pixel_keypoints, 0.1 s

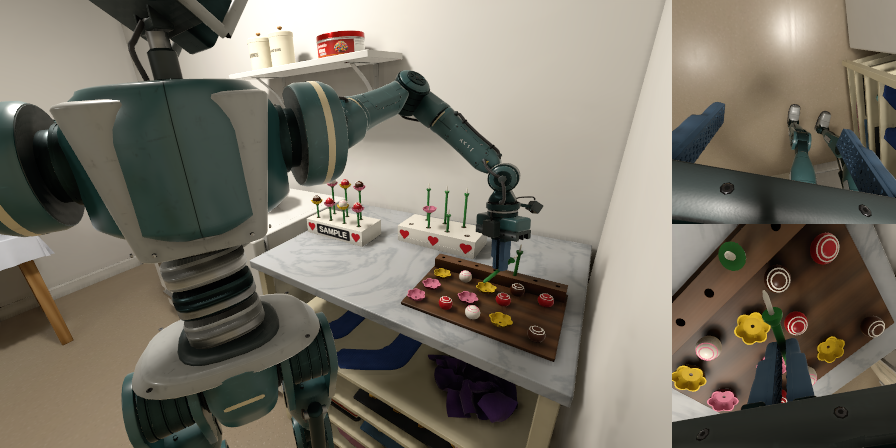R 395 97 747, 7 97 22, 39 17 -91, 6. L -679 -28 832, 8 92 38, 92 -21 33, 110. Base. Camera 508, -8 -92 -38

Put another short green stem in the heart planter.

R636474538635539545642542555 L229417500275476500218490500 B500500500
